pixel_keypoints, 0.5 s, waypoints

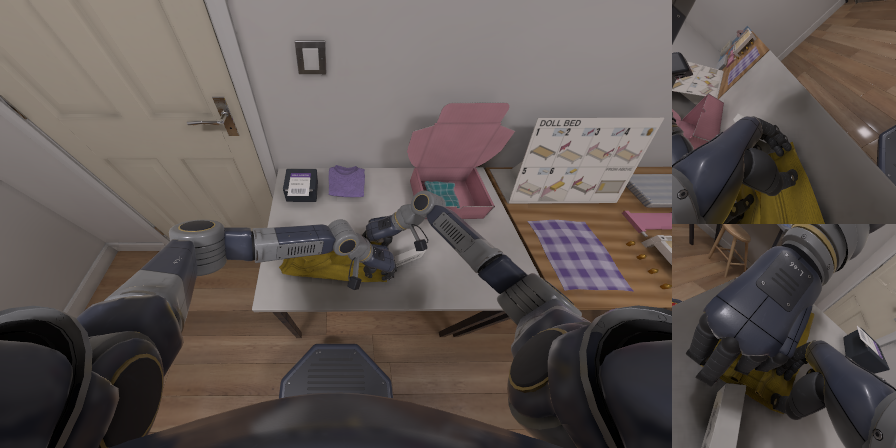R 130 77 778, 0 56 83, -100 0 0, 27, tips 15 26 125, 24 67 125, 6 68 126, -10 40 66, -21 39 60. L 129 159 723, 0 55 83, -100 0 0, 28, tips 15 -25 125, 24 -68 125, 6 -68 125, -10 -40 66, -21 -39 60. Base. Head 0 56. Camera 1486, 0 -56 -83

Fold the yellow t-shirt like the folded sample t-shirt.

R541505505539534504534534504t502523493i499488497m499488496r500500495l501500496 L544551507535576506542576506t502471490i498515496m500514495r500500495l500500496 B500500500
